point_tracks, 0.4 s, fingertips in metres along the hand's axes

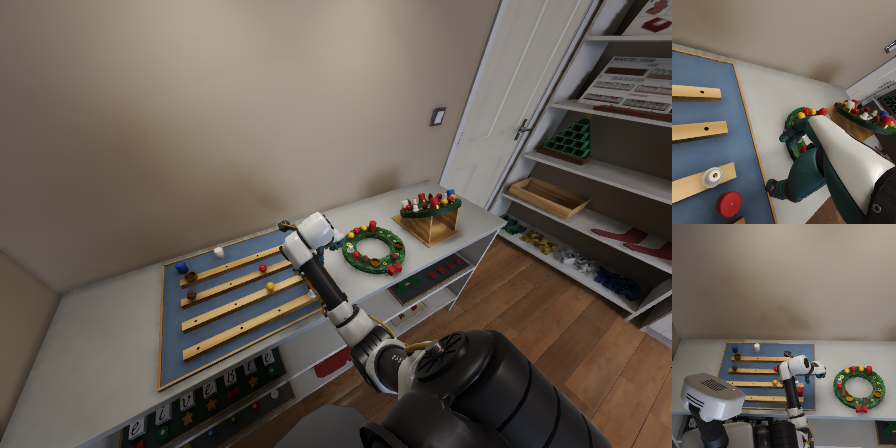R -35 101 751, -2 78 63, 27 -60 75, 59, tips 15 10 124, 24 84 125, 6 84 125, -10 41 66, -22 40 59. Base. Camera 1473, 2 -78 -62
0: (324.0, 225.6, 0.675)
1: (320.6, 261.8, 0.721)
2: (328.0, 245.3, 0.780)
3 thumb: (0.015, 0.010, 0.124)
4 index: (0.024, 0.084, 0.125)
5 middle: (0.006, 0.084, 0.125)
6 ring: (-0.010, 0.041, 0.066)
7 little: (-0.022, 0.040, 0.059)
base: (0.000, 0.000, 0.000)

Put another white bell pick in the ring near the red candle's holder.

0: (298.7, 234.3, 0.657)
1: (299.8, 271.3, 0.702)
2: (303.7, 252.9, 0.763)
4 index: (0.024, 0.084, 0.126)
6 ring: (-0.010, 0.040, 0.065)
7 little: (-0.021, 0.040, 0.059)
